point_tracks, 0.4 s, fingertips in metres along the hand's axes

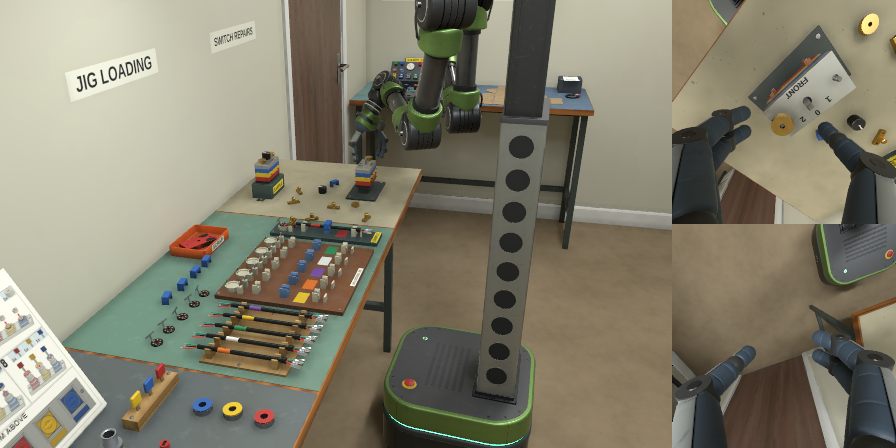R 433 -428 2284, 2 91 41, -55 36 -76, 62, tips 0 -40 145, 12 39 146, -12 39 147. L 108 -231 2014, 2 91 41, -90 20 -39, 74, tips 0 47 146, 12 -44 147, -12 -44 147. Base. Camera 743, -2 -91 -41
0: (450.7, 78.5, 2.234)
1: (453.2, 108.1, 2.315)
2: (444.4, 112.8, 2.253)
3 thumb: (0.000, -0.040, 0.145)
4 index: (0.012, 0.039, 0.146)
5 middle: (-0.012, 0.039, 0.147)
10: (367.3, 118.8, 1.964)
11: (354.8, 156.1, 1.995)
12: (379.4, 151.8, 2.032)
13 thumb: (0.000, 0.047, 0.146)
14 index: (0.012, -0.044, 0.147)
15 middle: (-0.012, -0.044, 0.147)
base: (0.000, 0.000, 0.000)

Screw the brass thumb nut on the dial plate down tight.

0: (450.7, 78.5, 2.234)
1: (453.3, 108.1, 2.315)
2: (444.4, 112.8, 2.253)
3 thumb: (0.000, -0.041, 0.145)
5 middle: (-0.012, 0.040, 0.147)
10: (367.1, 118.7, 1.964)
11: (356.5, 155.7, 1.998)
12: (377.2, 152.0, 2.030)
13 thumb: (0.000, 0.039, 0.146)
14 index: (0.012, -0.037, 0.147)
15 middle: (-0.012, -0.036, 0.147)
